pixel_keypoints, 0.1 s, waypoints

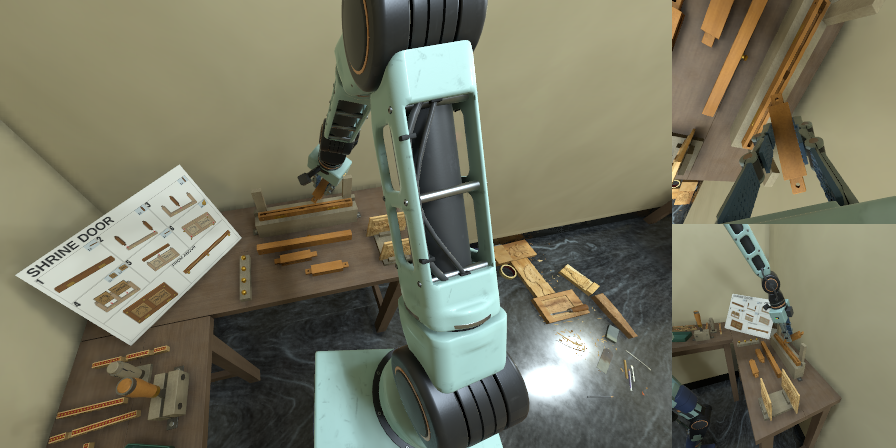R -41 -118 837, -15 23 96, -81 -59 1, 29. Base. Camera 793, 0 -60 -80

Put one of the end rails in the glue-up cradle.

R495421495495448498484438497 B500500500
